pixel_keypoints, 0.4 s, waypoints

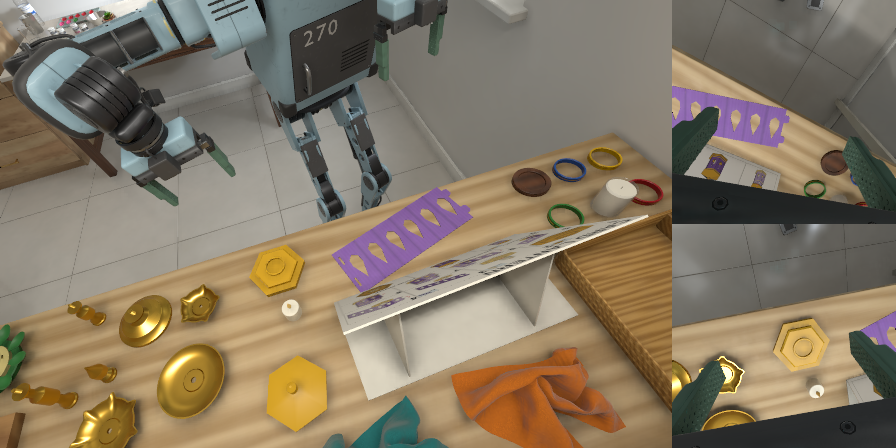R -248 -73 606, 27 44 85, 89 -44 -6, 110. L 139 -312 629, 13 57 81, 83 -51 22, 110. Base. Camera 659, -13 -57 -81

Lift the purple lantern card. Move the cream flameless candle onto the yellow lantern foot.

R311387506332471509392425499 L575149500
